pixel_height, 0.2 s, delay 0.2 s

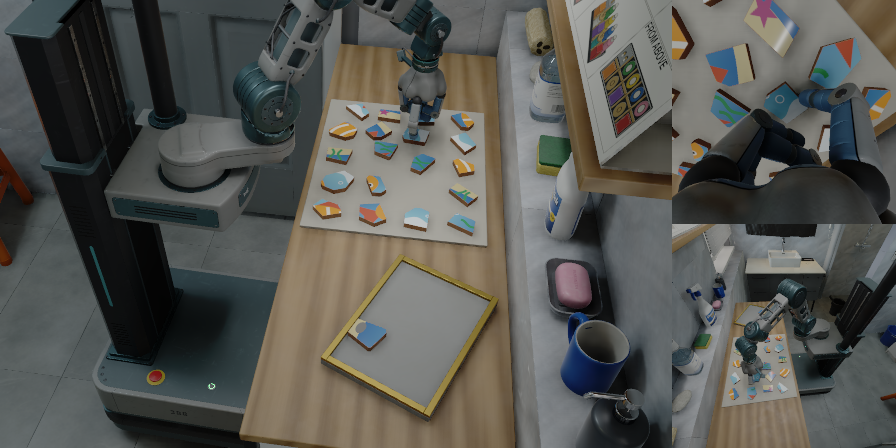R 211 991 1338, -1 100 0, 95 1 -30, 0, tips 0 22 127, 39 0 157, 0 -18 95, -39 0 158. Base. Camera 1047, 1 71 71, 100 -2 0

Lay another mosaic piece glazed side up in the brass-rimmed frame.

R416123051t500506494i501500500m500495500r500500500 B500500500
